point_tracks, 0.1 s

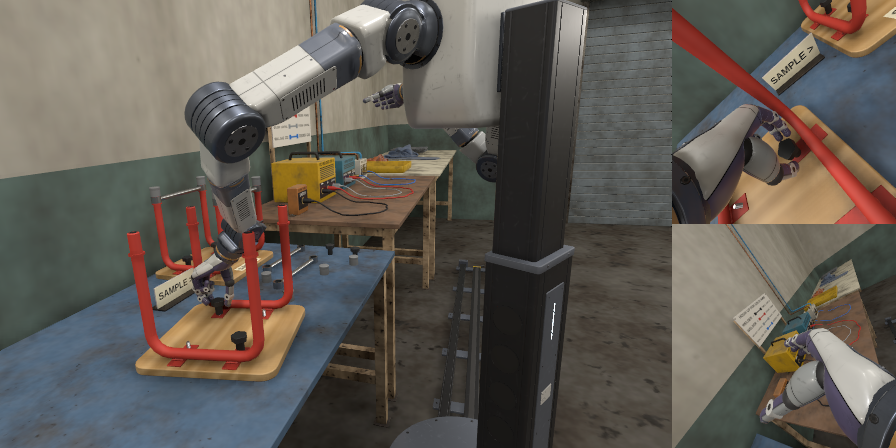R 121 -432 1415, -89 19 42, 33 -35 87, 96, tips 15 -12 123, 21 106 124, 4 106 125, -13 107 122, -28 104 102. L -292 188 1012, 5 97 25, 93 5 -36, 40, tips 15 -19 124, 24 -73 125, 6 -74 125, -10 -40 64, -22 -41 57. Base. Camera 1201, -4 -97 -25
0: (403.3, 86.7, 1.365)
1: (365.4, 99.5, 1.365)
2: (374.1, 96.6, 1.466)
3: (0.015, -0.012, 0.123)
4: (0.021, 0.106, 0.124)
5: (0.004, 0.106, 0.125)
6: (-0.013, 0.107, 0.122)
7: (-0.028, 0.104, 0.102)
10: (210.8, 252.9, 0.982)
11: (226.9, 300.3, 1.002)
12: (206.8, 297.5, 1.023)
13: (0.015, -0.019, 0.124)
14: (0.024, -0.073, 0.125)
15: (0.006, -0.074, 0.125)
16: (-0.010, -0.040, 0.064)
17: (-0.022, -0.041, 0.057)
base: (0.000, 0.000, 0.000)

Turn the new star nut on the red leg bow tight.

0: (403.1, 86.7, 1.366)
1: (365.3, 99.5, 1.365)
2: (374.0, 96.6, 1.467)
10: (211.1, 252.6, 0.983)
11: (228.8, 297.8, 1.015)
12: (204.7, 299.4, 1.012)
13: (0.015, -0.020, 0.124)
14: (0.024, -0.072, 0.125)
15: (0.006, -0.075, 0.125)
16: (-0.010, -0.040, 0.066)
17: (-0.021, -0.039, 0.059)
